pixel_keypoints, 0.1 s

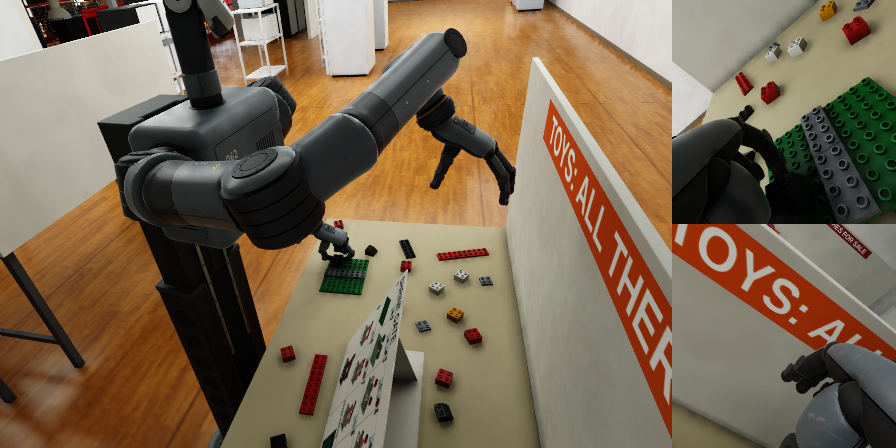R 237 -68 736, 9 83 55, 92 13 -36, 96, tips 17 -13 122, 29 106 123, 6 107 125, -18 107 121. L 9 116 1333, 14 80 59, -99 8 12, 14, tips 17 -24 108, 26 -66 109, 6 -45 63, -14 -42 56. Base. Camera 1606, -9 -83 -55

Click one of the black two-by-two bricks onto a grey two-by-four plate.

R637345500 L497510503498554502505553503t503484494i499516491m500500500r500500500 B500500500
